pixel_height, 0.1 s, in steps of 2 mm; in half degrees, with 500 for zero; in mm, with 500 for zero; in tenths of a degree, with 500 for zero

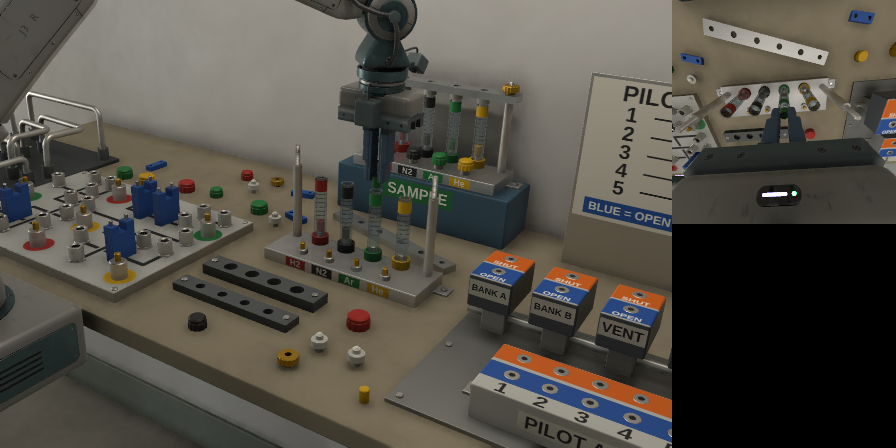R 69 361 1010, 0 100 0, 84 0 -55, 11. Base. Camera 1369, 1 40 92, 100 -3 0

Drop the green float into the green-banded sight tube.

R376177500500500500497 B500500500
